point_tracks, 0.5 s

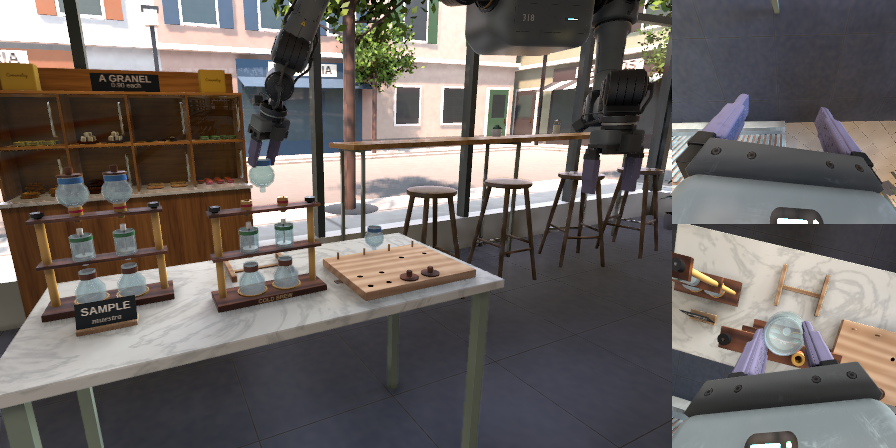R -200 -171 1059, -30 81 50, 66 -20 72, 49. L 604 -83 872, 2 97 25, 98 -7 20, 94. Base. Camera 1181, -2 -97 -25
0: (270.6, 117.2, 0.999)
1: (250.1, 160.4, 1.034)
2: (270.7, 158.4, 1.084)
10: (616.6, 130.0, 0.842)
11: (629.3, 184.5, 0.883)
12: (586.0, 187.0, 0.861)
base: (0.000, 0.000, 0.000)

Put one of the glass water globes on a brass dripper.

0: (254.8, 114.2, 0.931)
1: (233.7, 160.9, 0.962)
2: (252.6, 158.7, 1.011)
